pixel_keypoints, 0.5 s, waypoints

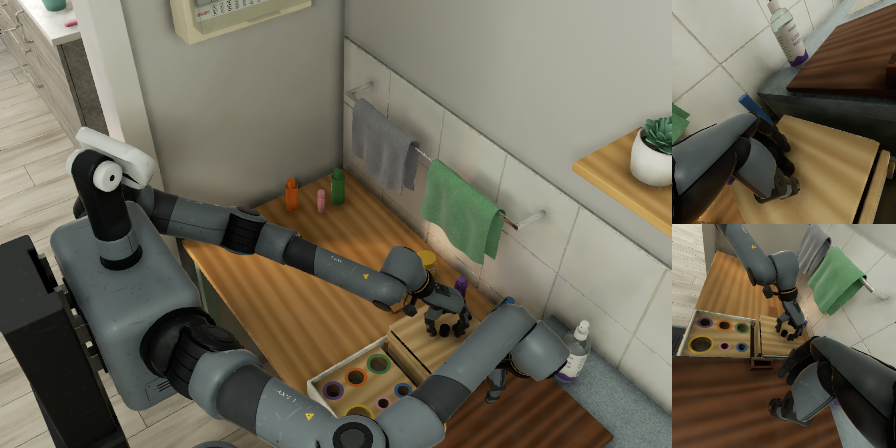R 281 299 1266, -11 82 56, -2 -56 83, 30, tips 17 23 124, 26 70 125, 6 70 125, -15 70 121. L 247 239 1549, 2 77 64, -100 8 -6, 37, tips 16 -20 124, 26 -74 125, 6 -73 125, -13 -40 66. Base. Camera 1354, 0 -72 -70

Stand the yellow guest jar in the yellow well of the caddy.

R666669500653754502647727498t500500500i500500500m500500500r500500500 L609579490591641488621634490t500507500i500493500m500492500r500500500 B500500500
